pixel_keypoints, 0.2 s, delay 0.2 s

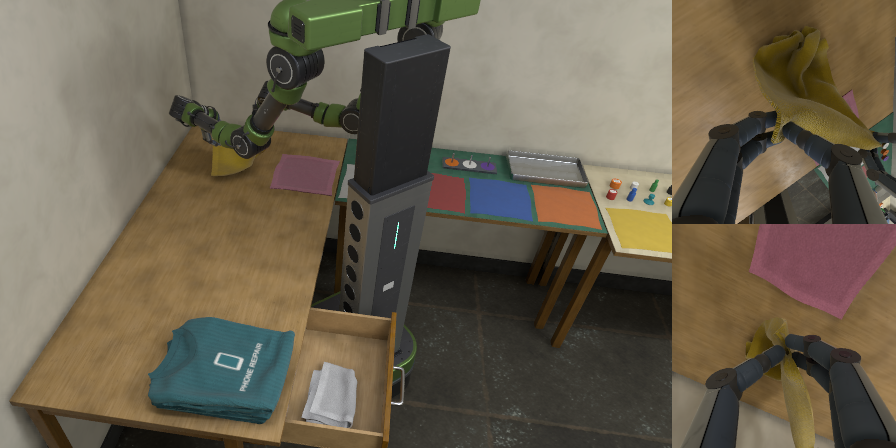R -293 -381 2186, -9 67 73, 38 70 -60, 2, tips 0 -7 142, 12 10 145, -12 13 146. L -460 -328 2098, 19 58 79, 67 -67 34, 0, tips 0 6 141, 12 -8 144, -12 -6 144. Base. Camera 2113, 5 -76 -65

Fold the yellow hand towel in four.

R428314487427351486428352489t500516492i500487494m500483492 L369332485379365486375370484t500486493i500513494m500512495
